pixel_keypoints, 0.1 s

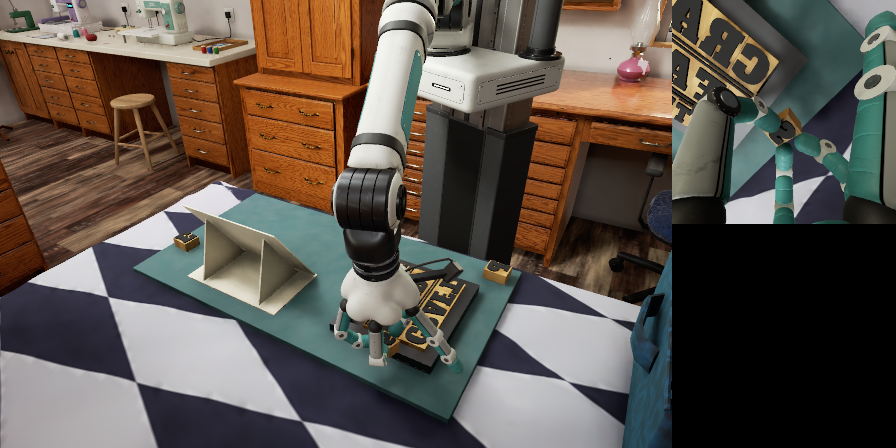R 72 173 678, 14 80 59, -74 48 -47, 22, tips 0 -19 133, 101 -33 139, 11 15 132, -11 16 132, -101 -33 139. Base. Camera 567, -4 -86 -52

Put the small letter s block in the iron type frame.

R525554556538632549527650557t500503498i503499498m500498499r499498500l502500501
